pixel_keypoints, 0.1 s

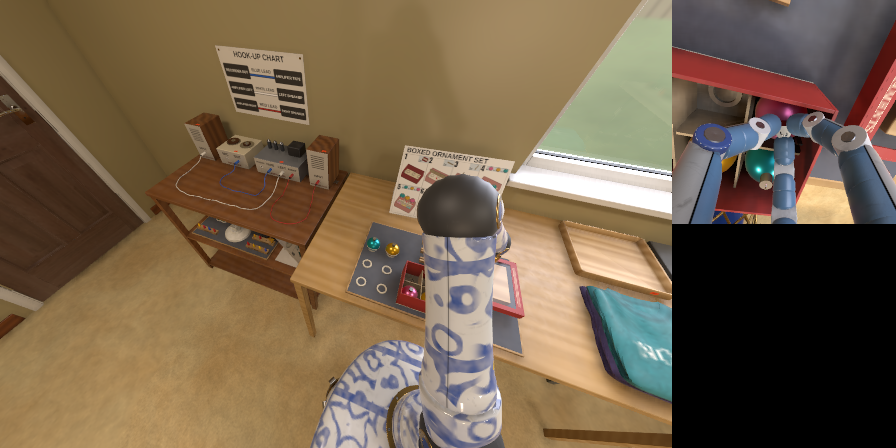R 385 196 728, 7 62 78, 81 42 -40, 8, tips 0 -12 146, 10 6 147, -11 6 146. Base. Camera 760, 0 -66 -75

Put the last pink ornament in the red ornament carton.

R631562501613586498619591503t500500500i499499500m500499500 B500500500
